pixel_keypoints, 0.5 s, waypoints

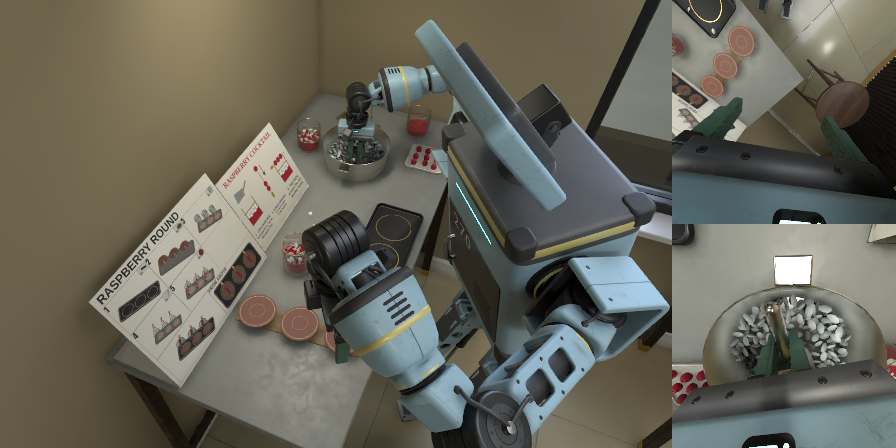R 61 -219 1621, -2 74 67, -99 -10 9, 15. L -3 165 829, -1 67 74, 21 72 -66, 110. Base. Camera 1970, 1 -68 -74

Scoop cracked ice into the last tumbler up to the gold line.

R519352469521393483515392483 L498584500507700500489600500 B500500500
